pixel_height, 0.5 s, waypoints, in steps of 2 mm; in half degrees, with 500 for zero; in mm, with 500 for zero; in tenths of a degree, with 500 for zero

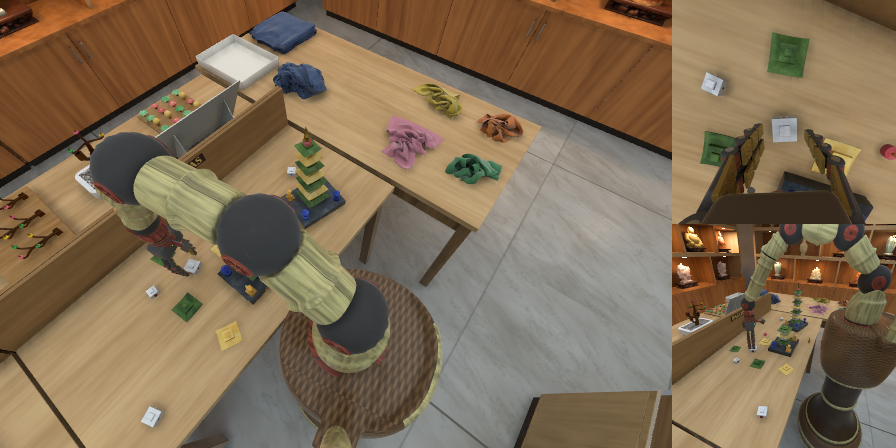R -510 988 415, 1 100 0, 27 0 96, 66. Base. Camera 1832, 0 87 50, 100 -1 0

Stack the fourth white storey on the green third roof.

R189263410500499500500 B500500500
